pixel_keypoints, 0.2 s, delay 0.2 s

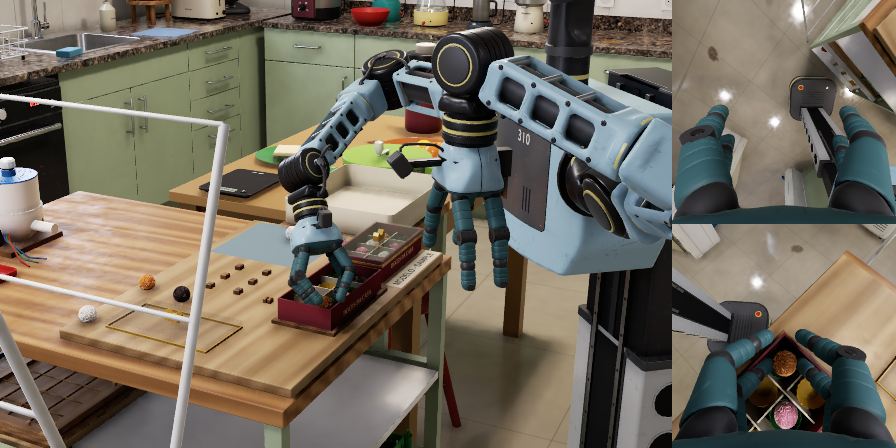R -16 121 1577, 18 95 -25, -95 10 -29, 22, tips 18 -18 131, 19 19 131, -19 21 131, -19 -19 132. L 145 35 1093, 0 94 33, -23 -32 92, 112, tips 19 66 131, 19 -66 131, -19 -66 131, -19 66 131. Base. Camera 708, 0 -94 -33

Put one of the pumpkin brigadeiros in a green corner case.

R477504500503606500476611500t500497500i500503500m500503500r500497500 B500500500
